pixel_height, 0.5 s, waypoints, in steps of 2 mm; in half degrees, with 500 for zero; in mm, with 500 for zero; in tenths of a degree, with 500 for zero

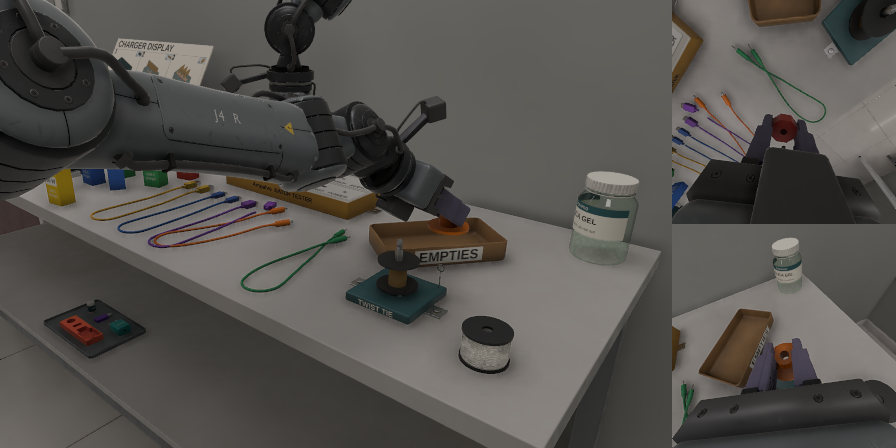R 159 251 690, 69 56 47, 56 0 -83, 24. L -66 235 817, 0 100 0, -6 0 -100, 33. Base. Camera 1337, 1 37 93, 100 -2 0

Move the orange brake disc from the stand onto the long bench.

R528235525500500500494 L291169551500500500468 B500500500
